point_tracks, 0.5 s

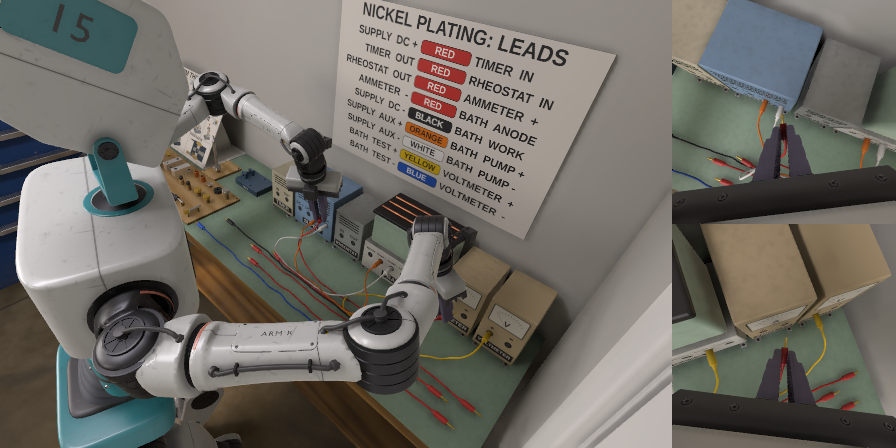R 246 202 874, 28 72 64, 33 55 -77, 11. L -43 -22 1052, 7 57 82, 97 16 -19, 11. Base. Camera 778, 7 -78 -63
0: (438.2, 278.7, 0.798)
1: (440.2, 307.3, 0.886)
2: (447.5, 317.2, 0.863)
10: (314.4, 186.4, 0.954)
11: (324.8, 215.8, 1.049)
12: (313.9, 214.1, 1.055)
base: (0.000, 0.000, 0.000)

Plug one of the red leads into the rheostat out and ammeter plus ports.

0: (434.8, 277.0, 0.815)
1: (436.2, 307.6, 0.899)
2: (443.3, 312.1, 0.885)
10: (331.5, 206.3, 0.954)
11: (339.5, 236.6, 1.044)
12: (333.5, 233.6, 1.052)
